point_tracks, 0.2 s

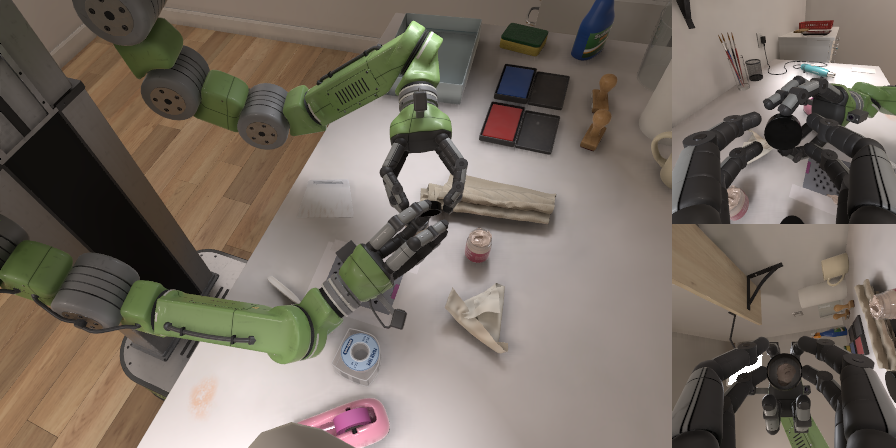R 136 -1 673, 78 -63 1, 19 25 95, 30, tips 18 -23 147, 18 23 146, -18 26 147, -18 -26 147. L 131 -31 683, 2 97 -26, -98 7 18, 47, tips 18 31 147, 18 -32 146, -18 -32 146, -18 32 146. Camera 736, -12 -57 -81
0: (364.3, 274.3, 0.672)
1: (429.2, 217.5, 0.649)
2: (429.3, 226.2, 0.696)
3: (0.018, -0.023, 0.147)
4: (0.018, 0.023, 0.146)
5: (-0.018, 0.026, 0.147)
6: (-0.018, -0.026, 0.147)
10: (419.1, 126.7, 0.714)
11: (401.7, 203.4, 0.689)
12: (448.3, 199.7, 0.677)
13: (0.018, 0.031, 0.147)
14: (0.018, -0.032, 0.146)
15: (-0.018, -0.032, 0.146)
16: (-0.018, 0.032, 0.146)

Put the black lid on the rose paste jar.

0: (364.3, 274.2, 0.672)
1: (429.2, 217.4, 0.649)
2: (429.3, 226.2, 0.696)
4: (0.018, 0.023, 0.147)
5: (-0.018, -0.003, 0.136)
6: (-0.018, 0.003, 0.136)
10: (419.6, 128.7, 0.713)
11: (405.2, 205.4, 0.687)
12: (446.2, 202.1, 0.676)
13: (0.018, 0.026, 0.147)
14: (0.018, -0.029, 0.146)
15: (-0.018, -0.029, 0.146)
16: (-0.018, 0.029, 0.146)
